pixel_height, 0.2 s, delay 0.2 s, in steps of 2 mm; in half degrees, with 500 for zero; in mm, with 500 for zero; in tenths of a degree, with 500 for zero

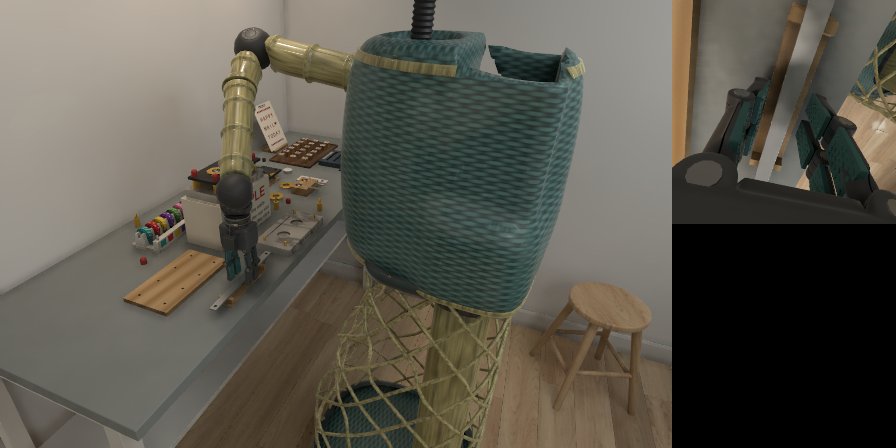R -231 683 960, 0 100 0, 93 0 -36, 40. Base. Camera 1575, 1 49 87, 100 -2 0

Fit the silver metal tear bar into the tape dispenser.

R242271445500500500469 B500500500
